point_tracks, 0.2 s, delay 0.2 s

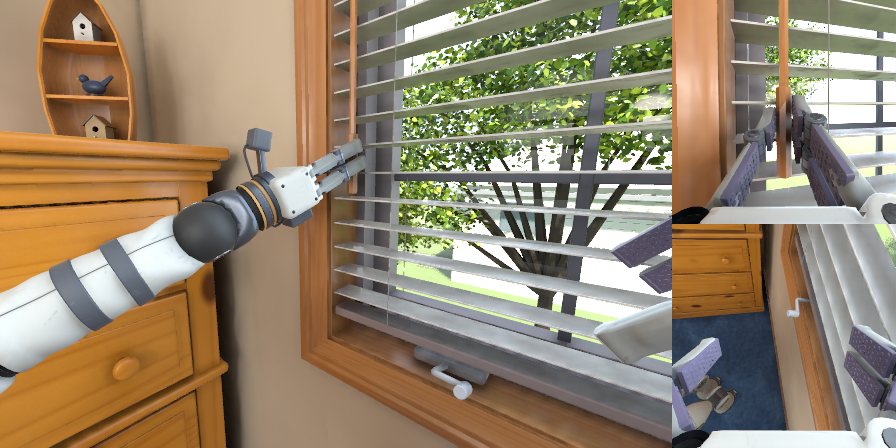R 206 55 210, -38 63 68, 75 -23 62, 120. L 18 -101 448, 73 -48 49, 61 13 -78, 16. Camera 1219, 0 -99 -17
0: (909.2, 177.1, 0.128)
1: (605.3, 348.0, 0.167)
2: (633.9, 268.3, 0.254)
10: (283.2, 190.1, 0.389)
11: (354.9, 156.1, 0.434)
12: (339.8, 157.1, 0.462)

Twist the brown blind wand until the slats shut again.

10: (286.4, 189.9, 0.384)
11: (355.0, 156.1, 0.437)
12: (341.0, 157.0, 0.459)
